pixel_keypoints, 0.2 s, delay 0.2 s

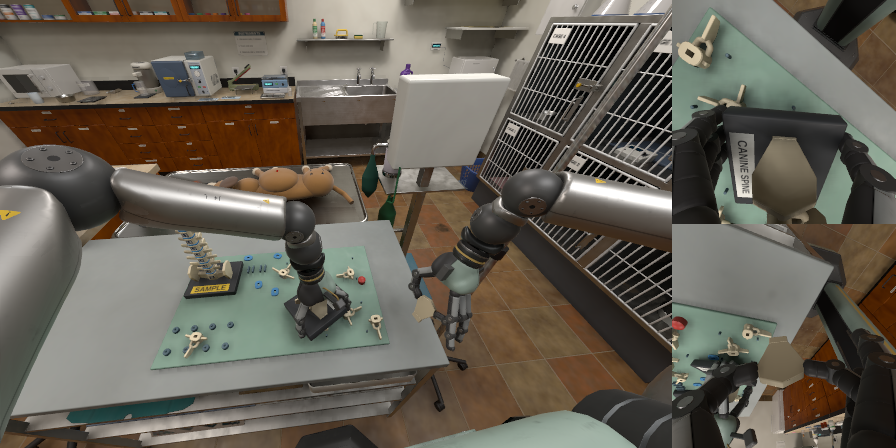R 207 192 512, -36 83 43, 47 56 -68, 40, tips 0 -33 130, 23 78 145, 0 25 131, -23 83 143. L -34 240 587, 14 84 53, -77 43 -48, 114, tips 0 66 146, 23 -65 147, 0 -66 147, -23 -66 147. Base. Camera 636, 0 -74 -67

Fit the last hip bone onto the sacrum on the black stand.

R620566499582612490596636509t500505499i500500500m500490496r500505496 L466593481454661495494624469t500466502i500521503m500520503r500523503 B500500500
